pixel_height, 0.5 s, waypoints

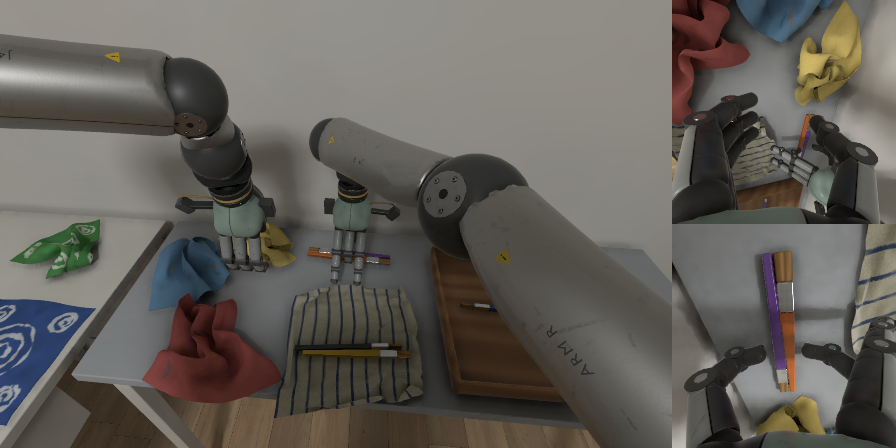R 34 529 518, 0 100 -6, -14 -6 -99, 37, tips 0 -28 129, 23 97 134, 0 26 130, -23 99 133. L -145 418 427, 2 97 26, 10 -26 96, 60, tips 0 40 145, 23 -38 147, 0 -38 147, -23 -38 147. Base. Camera 551, 0 66 76, 100 0 0

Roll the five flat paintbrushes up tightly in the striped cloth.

R349254005501501500501t500500500i500504497m500500500r500504496 L255243132500500500501t500500500i500500500m500500500r500500500
